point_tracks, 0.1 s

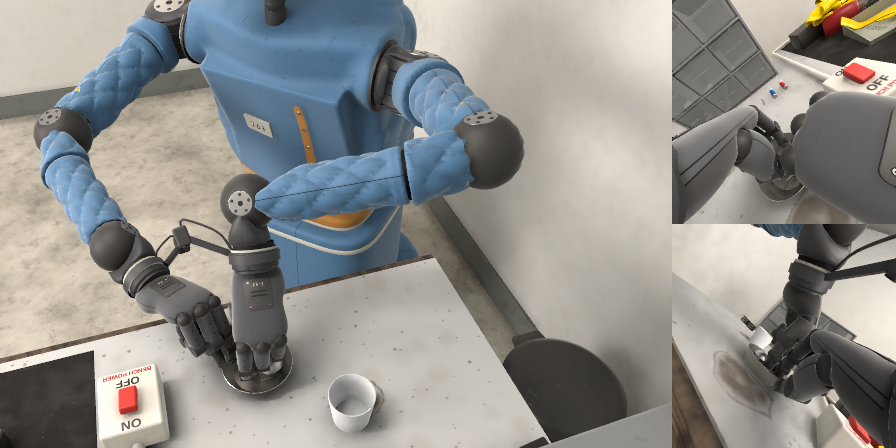R -154 179 806, 43 89 16, 62 -16 -77, 0, tips 16 39 123, 24 52 125, 6 45 64, -14 43 57. L -114 188 797, -7 76 65, -25 -64 73, 0, tips 15 -37 123, 25 -59 124, 6 -45 64, -14 -42 57. Camera 705, 0 -73 -68
0: (179.9, 277.7, 0.787)
1: (218.1, 354.9, 0.813)
2: (225.0, 355.0, 0.798)
3: (0.016, 0.039, 0.123)
4: (0.024, 0.052, 0.125)
5: (0.006, 0.045, 0.064)
6: (-0.014, 0.043, 0.057)
10: (247.9, 302.4, 0.719)
11: (248.9, 356.6, 0.804)
12: (251.1, 368.7, 0.789)
13: (0.015, -0.037, 0.123)
14: (0.025, -0.059, 0.124)
15: (0.006, -0.045, 0.064)
16: (-0.014, -0.042, 0.057)

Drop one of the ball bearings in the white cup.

0: (179.8, 277.6, 0.787)
1: (218.0, 354.8, 0.813)
2: (224.9, 354.9, 0.798)
3: (0.019, 0.049, 0.120)
4: (0.023, 0.042, 0.120)
6: (-0.013, 0.043, 0.057)
10: (247.1, 301.9, 0.718)
11: (248.2, 356.1, 0.803)
12: (250.3, 368.3, 0.788)
13: (0.019, -0.049, 0.119)
14: (0.024, -0.046, 0.119)
16: (-0.013, -0.043, 0.057)
